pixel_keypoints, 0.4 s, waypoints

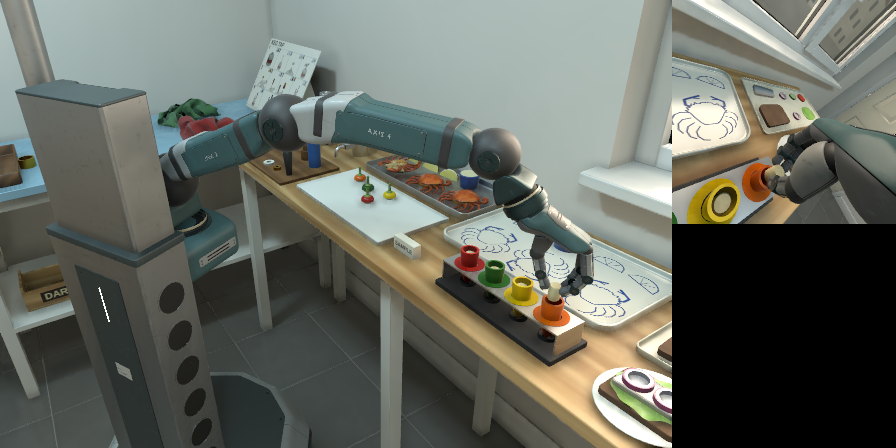R 347 95 841, 4 88 47, 89 18 -43, 13, tips 15 31 124, 24 59 125, 7 60 125. Base. Camera 605, -4 -88 -46

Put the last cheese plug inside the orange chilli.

R730501508711598504724603511t500503499i499499500m500498500 B500500500
